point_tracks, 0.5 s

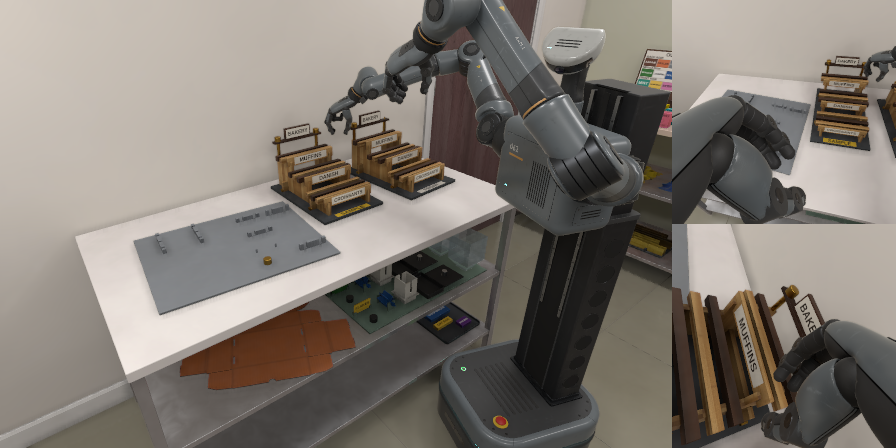R 12 -358 1676, 2 81 59, -98 -9 15, 33, tips 17 22 123, 26 71 124, 6 71 125, -13 41 67. L 168 -296 957, 32 53 79, 90 9 -42, 29, tips 17 -24 123, 26 -70 125, 6 -70 124, -15 -70 121. Base. Camera 728, -3 -88 -48
0: (337.9, 98.8, 1.605)
1: (345.1, 129.9, 1.672)
2: (331.5, 129.0, 1.680)
3: (0.017, 0.022, 0.123)
4: (0.026, 0.071, 0.124)
5: (0.006, 0.071, 0.125)
6: (-0.013, 0.041, 0.067)
10: (401.0, 40.4, 0.862)
11: (423.2, 87.0, 0.946)
12: (401.1, 87.9, 0.967)
13: (0.017, -0.024, 0.123)
14: (0.026, -0.070, 0.125)
15: (0.006, -0.070, 0.124)
16: (-0.015, -0.070, 0.121)
base: (0.000, 0.000, 0.000)

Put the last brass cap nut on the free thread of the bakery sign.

0: (323.4, 118.8, 1.505)
1: (331.0, 151.2, 1.571)
2: (316.4, 150.9, 1.573)
5: (0.006, 0.071, 0.124)
10: (401.0, 40.4, 0.862)
11: (423.1, 86.9, 0.946)
12: (401.2, 87.9, 0.967)
14: (0.025, -0.069, 0.125)
16: (-0.014, -0.071, 0.121)
